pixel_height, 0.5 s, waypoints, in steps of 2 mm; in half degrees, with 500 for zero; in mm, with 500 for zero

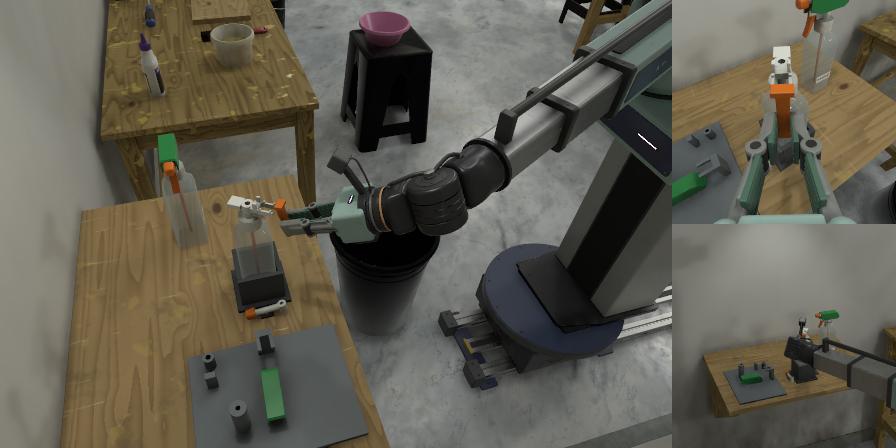R -59 550 534, -87 42 23, 26 1 96, 12. Camera 1543, 1 72 69, 100 -1 0

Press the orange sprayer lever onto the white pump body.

R285220496500500501489
